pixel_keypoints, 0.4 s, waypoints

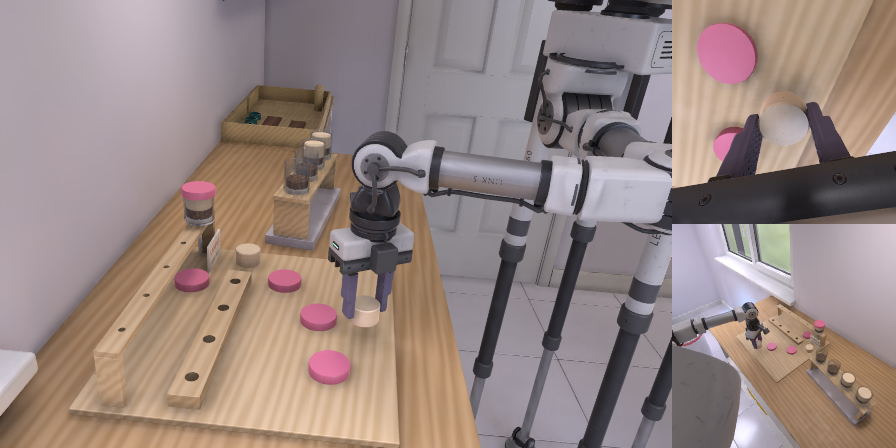R 43 119 823, -7 91 41, 90 -12 43, 44. Base. Camera 515, 7 -91 -42

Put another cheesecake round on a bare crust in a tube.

R514370594492480592523474586 B500500500
